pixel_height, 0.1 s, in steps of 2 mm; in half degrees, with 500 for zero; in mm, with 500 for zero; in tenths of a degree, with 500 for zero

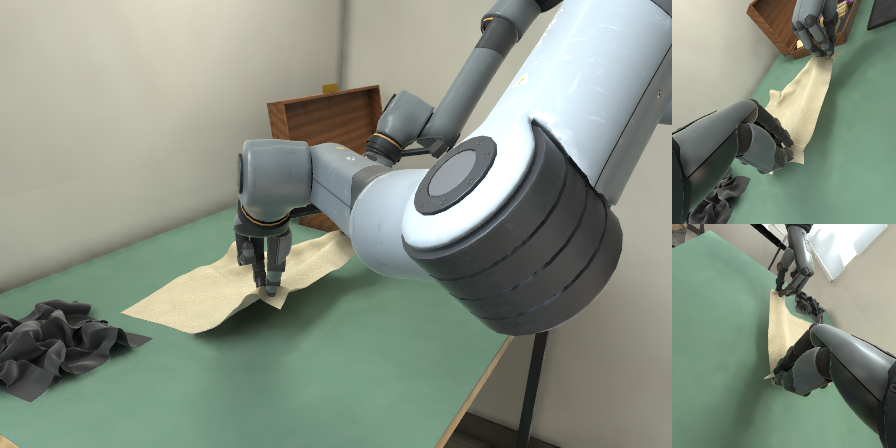R 49 352 924, -2 100 -2, -80 -3 -60, 0, tips 16 39 123, 24 48 124, 6 48 124, -14 43 57. L -77 352 718, 0 100 6, 30 6 -95, 0, tips 17 -39 122, 24 -55 125, 6 -52 123, -14 -43 57. Base. Camera 1224, 1 34 94, 100 -4 0

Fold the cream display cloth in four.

R364232436500500500500t504528487i499486494m500486492r500500500 L278283435500503501500t503475489i499517493m500510494r500500500 B500500500
